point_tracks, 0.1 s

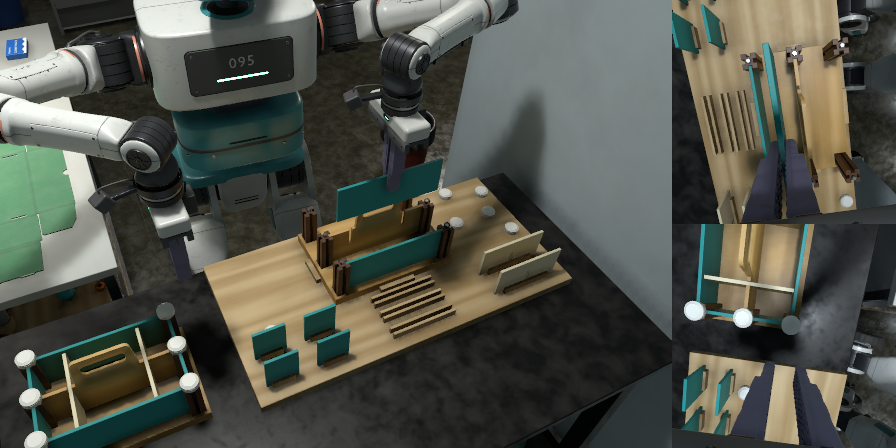R -261 70 991, -2 69 72, -43 -66 62, 22. L 103 -79 1096, -2 70 71, -43 -65 63, 5. Base. Camera 986, 2 -69 -72
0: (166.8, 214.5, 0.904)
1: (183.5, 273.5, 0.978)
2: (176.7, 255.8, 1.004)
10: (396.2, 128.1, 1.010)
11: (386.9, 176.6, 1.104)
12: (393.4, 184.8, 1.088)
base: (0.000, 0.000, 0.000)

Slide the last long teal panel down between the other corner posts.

0: (166.9, 214.4, 0.904)
1: (183.5, 273.4, 0.978)
2: (176.7, 255.8, 1.004)
10: (381.7, 113.3, 1.042)
11: (374.2, 162.0, 1.135)
12: (379.1, 168.2, 1.123)
